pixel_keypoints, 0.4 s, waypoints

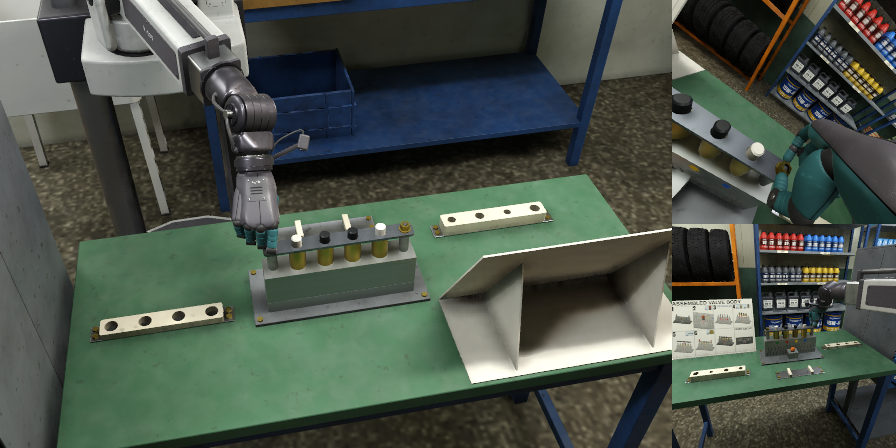R -115 39 1238, 1 74 67, 9 67 -74, 0, tips 18 32 105, 19 63 106, 7 32 72, -8 28 67, -17 30 58. Base. Camera 1014, -1 -74 -68

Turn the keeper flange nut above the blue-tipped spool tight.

R428454499427529497439538500t500499499i499501499m500502509r499501506l500500504 B500500500
